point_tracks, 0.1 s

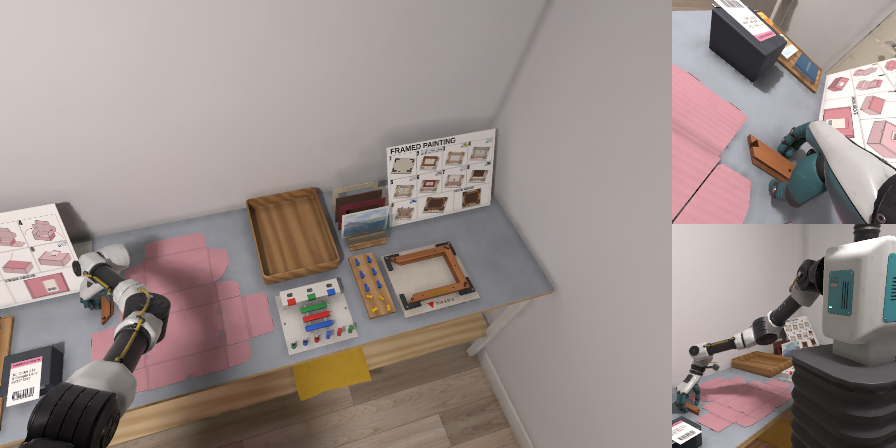R -716 242 1333, 1 55 83, -96 25 -16, 41, tips 14 19 124, 23 74 125, 6 75 125, -10 40 66, -21 39 60. Base. Camera 1292, 6 -57 -82
0: (86.0, 284.2, 1.233)
1: (115.0, 298.2, 1.338)
2: (94.7, 303.6, 1.328)
3: (0.014, 0.019, 0.124)
4: (0.023, 0.074, 0.125)
5: (0.006, 0.075, 0.125)
6: (-0.010, 0.040, 0.066)
7: (-0.021, 0.039, 0.060)
base: (0.000, 0.000, 0.000)

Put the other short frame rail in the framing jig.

0: (85.6, 284.3, 1.233)
1: (110.9, 299.3, 1.336)
2: (98.0, 302.7, 1.330)
3: (0.015, 0.031, 0.124)
4: (0.023, 0.063, 0.125)
5: (0.007, 0.064, 0.125)
